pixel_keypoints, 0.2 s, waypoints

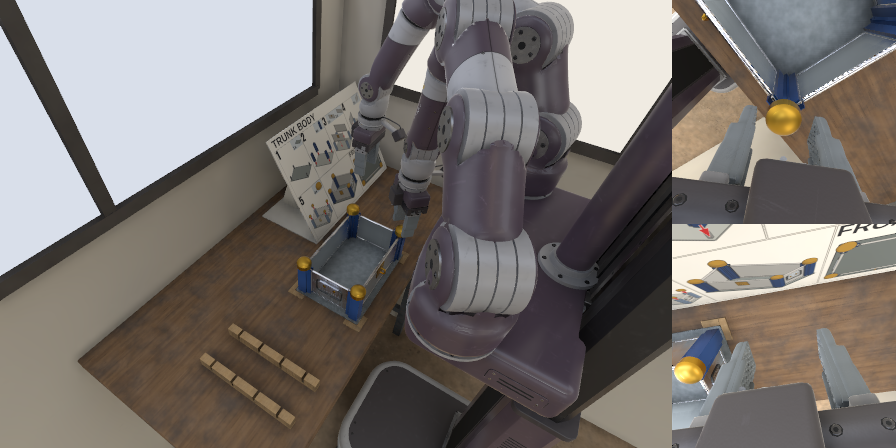R 82 -164 1035, -5 71 70, 52 -58 62, 58. L 164 0 914, -5 71 70, -23 -69 68, 48. Base. Camera 756, 5 -71 -70

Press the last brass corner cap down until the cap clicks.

R533352500 L575440497561483498571512497 B500500500
